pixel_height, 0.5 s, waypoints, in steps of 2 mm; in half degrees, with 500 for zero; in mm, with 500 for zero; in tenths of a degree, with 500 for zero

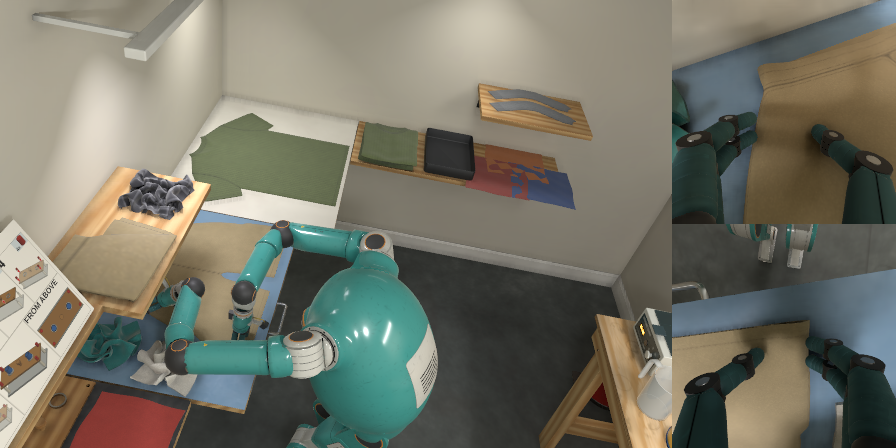R -104 1533 1185, 1 100 2, -23 3 -97, 45, tips 0 -31 146, 12 32 146, -12 32 146. L -419 1530 1317, -65 69 32, 54 12 83, 60, tips 0 39 145, 12 -38 146, -12 -38 146. Base. Camera 2351, 8 64 76, 99 -13 0

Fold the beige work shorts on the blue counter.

R243338407501500500484t500509500i500492500m500493500 L152300410500500500501t500500500i500500500m500500500 B500500500
